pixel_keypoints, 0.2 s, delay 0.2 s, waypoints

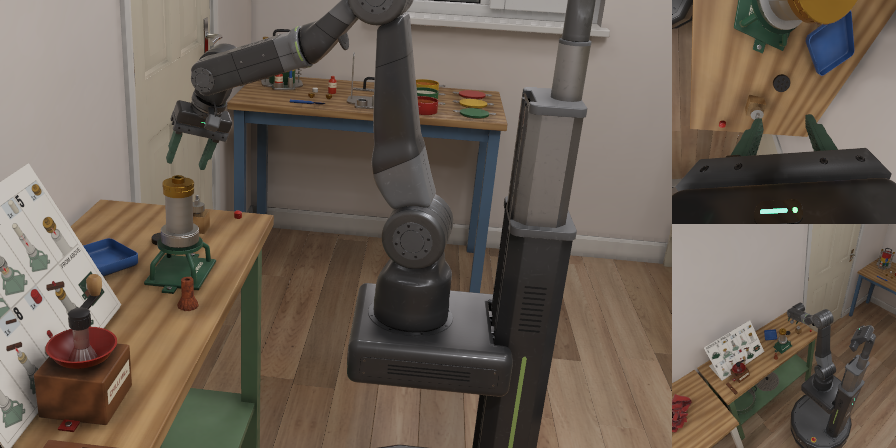R -309 -133 1672, -40 77 50, -87 -16 -46, 59. Base. Camera 737, 5 -92 -39

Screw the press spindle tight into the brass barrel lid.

R363338542369409544344422530 B500500500
